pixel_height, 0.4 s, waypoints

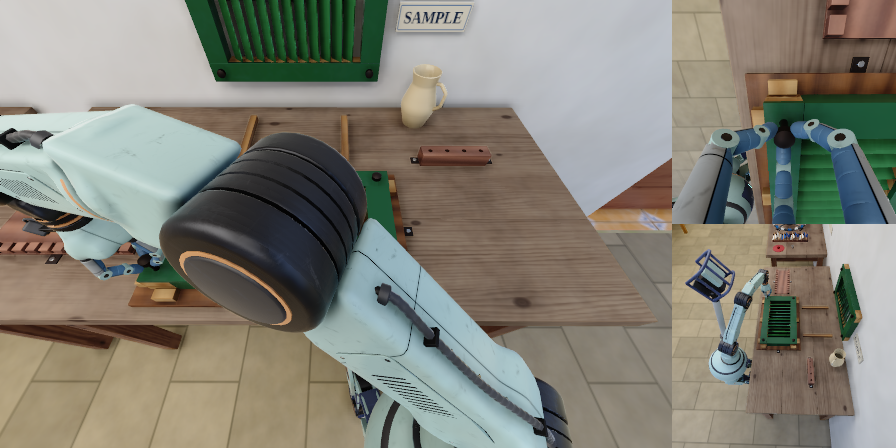R -365 432 207, 0 100 1, 51 -1 86, 18, tips 0 -17 146, 15 8 145, -15 8 146. Base. Head -11 56. Camera 517, 0 83 56, 100 0 0

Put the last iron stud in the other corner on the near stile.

R150264064500500500485t500514492i481489488m519489488 B500500500
